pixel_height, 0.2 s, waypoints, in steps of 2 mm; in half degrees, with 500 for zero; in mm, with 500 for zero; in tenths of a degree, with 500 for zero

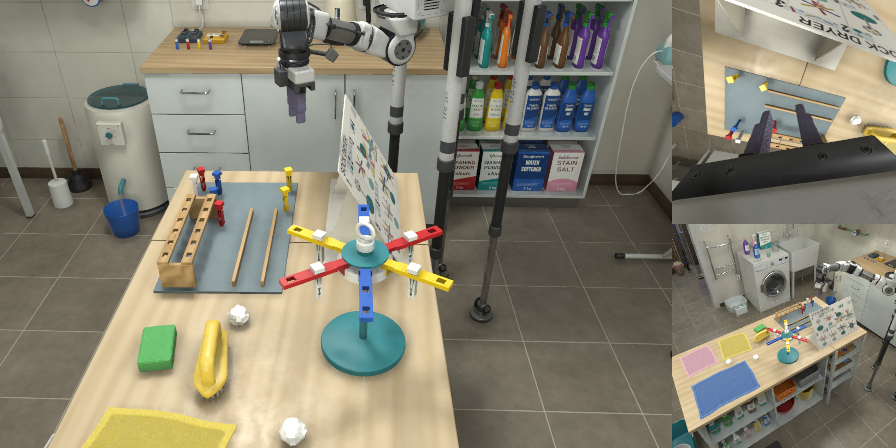R -95 567 1274, -1 100 0, 44 0 -90, 33. Base. Camera 1741, 0 57 82, 100 1 0

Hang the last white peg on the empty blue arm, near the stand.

R279120574500532500500 B500500500
